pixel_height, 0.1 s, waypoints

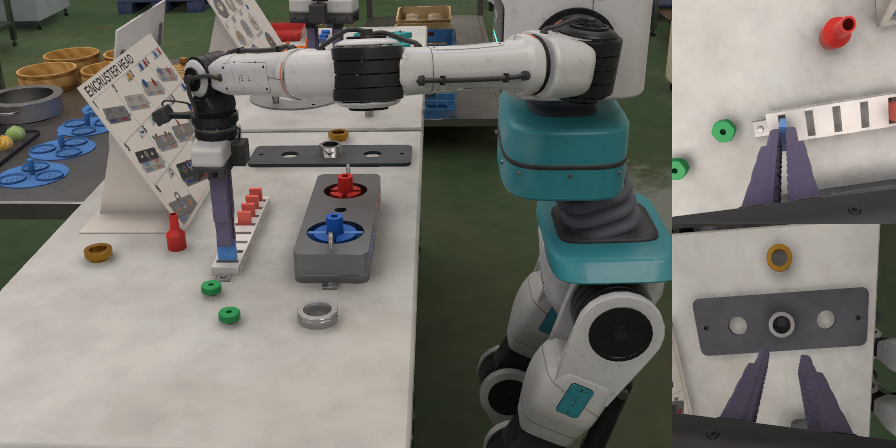R -37 460 1754, 0 100 0, 95 0 -31, 35. L -197 574 1265, -1 100 0, 12 0 99, 7. Base. Camera 633, -2 41 91, 100 4 0

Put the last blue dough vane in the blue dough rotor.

R327079173500500500501 L229227074500500500493
